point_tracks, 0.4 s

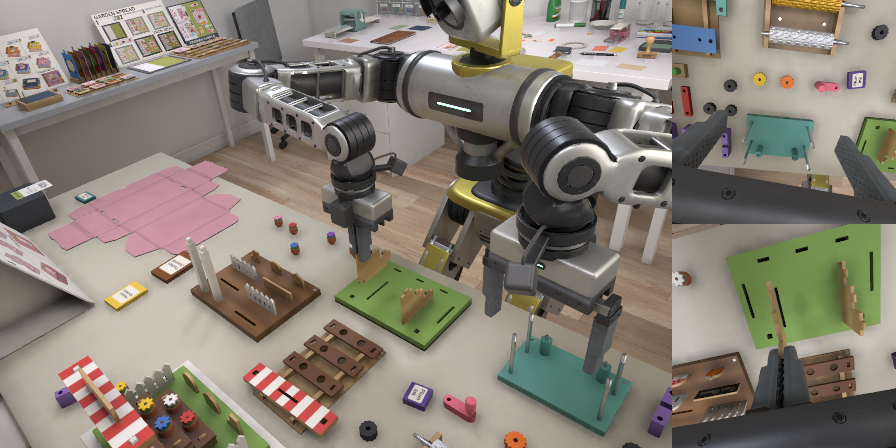R 43 47 845, 11 84 54, 72 31 -63, 3. L 224 117 551, 12 84 54, -63 -36 69, 110. Base. Camera 617, -12 -84 -54
0: (353.9, 189.1, 0.781)
1: (355.5, 248.7, 0.853)
2: (365.8, 253.4, 0.838)
10: (551.2, 240.2, 0.487)
11: (489.1, 301.7, 0.596)
12: (596.9, 361.8, 0.506)
base: (0.000, 0.000, 0.000)

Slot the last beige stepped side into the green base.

0: (355.4, 197.0, 0.788)
1: (357.6, 255.9, 0.859)
2: (366.5, 260.1, 0.846)
10: (550.8, 240.0, 0.487)
11: (488.8, 301.5, 0.597)
12: (596.5, 361.5, 0.506)
